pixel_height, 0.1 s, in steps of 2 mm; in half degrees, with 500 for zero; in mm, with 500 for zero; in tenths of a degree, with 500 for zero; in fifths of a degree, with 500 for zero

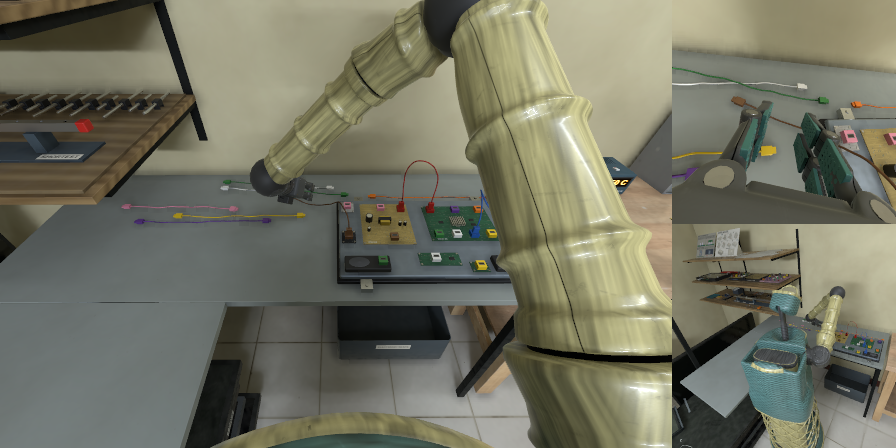R -104 532 734, 21 67 71, 96 1 -29, 40. Base. Head -12 42. Camera 1491, 0 67 74, 100 0 0

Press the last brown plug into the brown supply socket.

R299190477505481500500 B500500500
